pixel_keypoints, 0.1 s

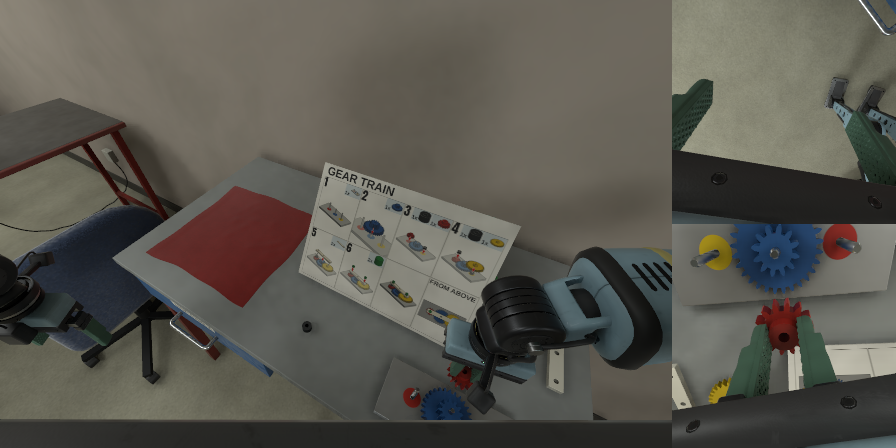R 223 255 484, 1 71 71, -94 -24 25, 22. L -493 212 522, 0 71 70, 100 0 0, 110. Base. Head 0 45. Camera 1429, 0 -71 -71

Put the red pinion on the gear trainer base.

R618691480603734490591727478 L187619500271668500202668500 B500500500
